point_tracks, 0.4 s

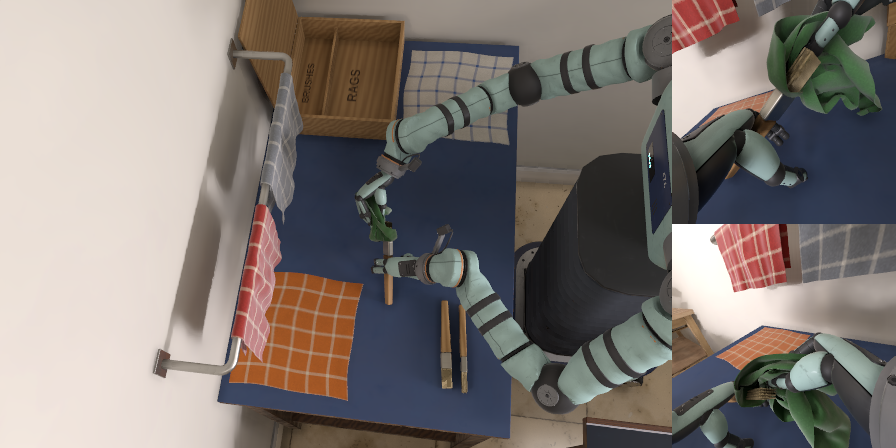R 85 2 1349, 16 96 20, -99 16 3, 0, tips 16 31 106, 19 44 106, 3 36 104. L 124 83 1413, -14 -6 99, 98 -17 12, 45, tips 13 -10 105, 17 -68 105, 3 -68 105. Base. Camera 1364, -9 -38 -92
0: (365.5, 169.3, 1.324)
1: (378.6, 223.1, 1.348)
2: (369.5, 224.6, 1.349)
3: (0.016, 0.031, 0.106)
4: (0.019, 0.044, 0.106)
5: (0.003, 0.036, 0.104)
10: (402.8, 266.5, 1.294)
11: (403.8, 257.2, 1.417)
12: (376.0, 262.3, 1.409)
13: (0.013, -0.010, 0.105)
14: (0.017, -0.068, 0.105)
15: (0.003, -0.068, 0.105)
base: (0.000, 0.000, 0.000)

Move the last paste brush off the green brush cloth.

0: (365.8, 169.3, 1.319)
1: (379.0, 223.2, 1.344)
2: (369.9, 224.7, 1.344)
3: (0.018, 0.068, 0.087)
4: (0.014, 0.019, 0.092)
5: (0.005, 0.028, 0.099)
10: (402.7, 266.5, 1.295)
11: (403.8, 257.2, 1.417)
12: (376.0, 262.3, 1.409)
15: (0.004, -0.068, 0.105)
